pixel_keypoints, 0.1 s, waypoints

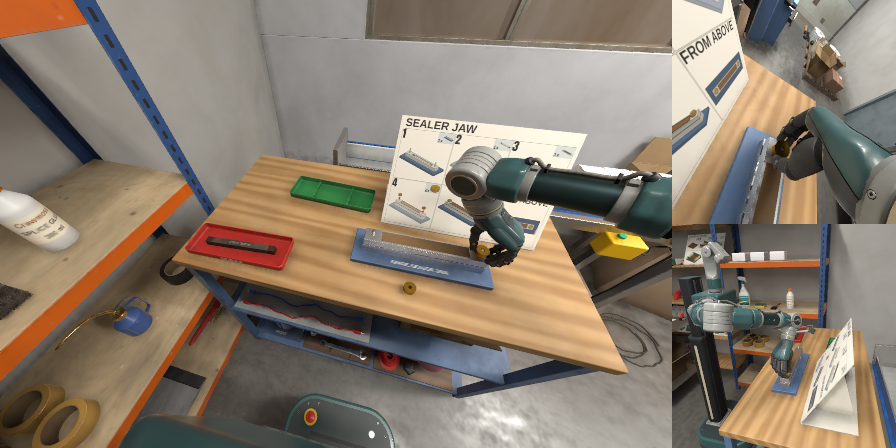R 344 59 525, 0 65 76, 91 31 -27, 21, tips 17 29 124, 22 65 125, 4 65 125, -13 59 122, -27 62 109. Base. Camera 519, 0 -66 -75

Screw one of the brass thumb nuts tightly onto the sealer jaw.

R674485501634533501655541501t500499500i500501500m500501500r500501500l500501500 B500500500
